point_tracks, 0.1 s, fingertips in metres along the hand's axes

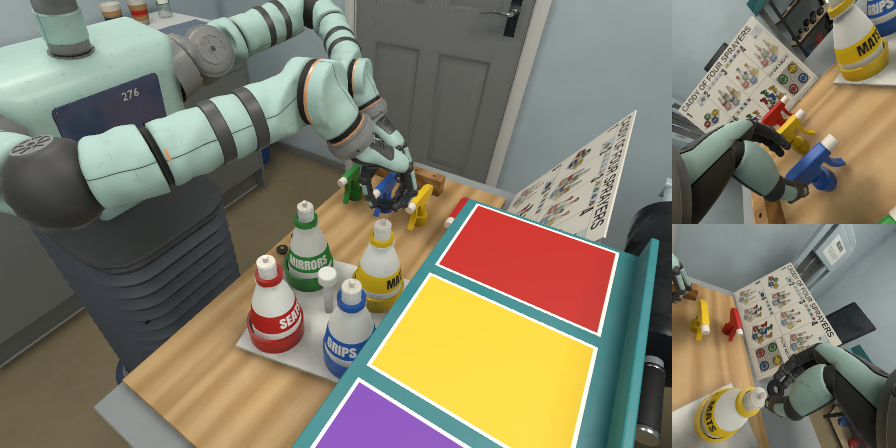R 74 -34 604, 2 76 65, 100 -1 -1, 20, tips 13 22 104, 20 55 106, 5 54 105. L 113 -118 876, 1 75 66, -82 -37 44, 45, tips 12 -11 105, 20 -68 106, 6 -68 105. Base. Camera 607, -2 -76 -66
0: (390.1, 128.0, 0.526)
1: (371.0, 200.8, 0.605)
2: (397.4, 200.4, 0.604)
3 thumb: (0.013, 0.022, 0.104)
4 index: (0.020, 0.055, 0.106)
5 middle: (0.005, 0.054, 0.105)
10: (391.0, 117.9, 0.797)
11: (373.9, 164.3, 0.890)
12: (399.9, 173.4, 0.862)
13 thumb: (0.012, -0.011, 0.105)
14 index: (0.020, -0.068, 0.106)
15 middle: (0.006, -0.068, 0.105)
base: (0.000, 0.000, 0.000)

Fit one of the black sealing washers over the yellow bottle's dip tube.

0: (390.2, 130.5, 0.528)
1: (376.0, 202.6, 0.607)
2: (392.7, 202.4, 0.607)
3 thumb: (0.013, 0.026, 0.104)
4 index: (0.020, 0.053, 0.105)
5 middle: (0.005, 0.053, 0.105)
10: (390.9, 117.9, 0.797)
11: (373.9, 164.3, 0.890)
12: (399.8, 173.4, 0.862)
14 index: (0.020, -0.067, 0.106)
